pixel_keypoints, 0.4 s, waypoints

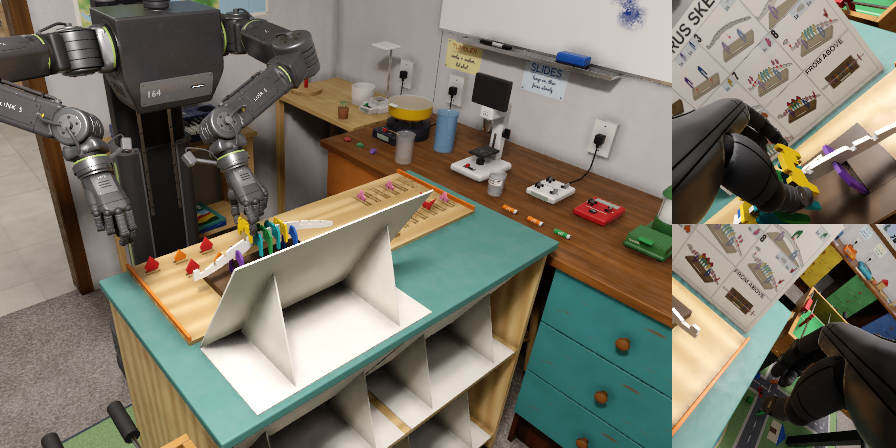R -389 20 999, -4 86 51, 64 42 -64, 19, tips 13 24 105, 20 55 105, 5 55 105, -9 34 55, -19 34 49. L -184 3 1111, -4 85 52, -65 -42 64, 29, tips 13 -10 105, 12 -65 105, 5 -37 56, -8 -35 50, -18 -34 45. Base. Camera 721, 4 -86 -51

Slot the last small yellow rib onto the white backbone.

R276426500283507502293523499t500500500i500500500r500500500l500500500 L407428505406502499413513508t500493499i500506499m500500500r500500500l500501500 B500500500
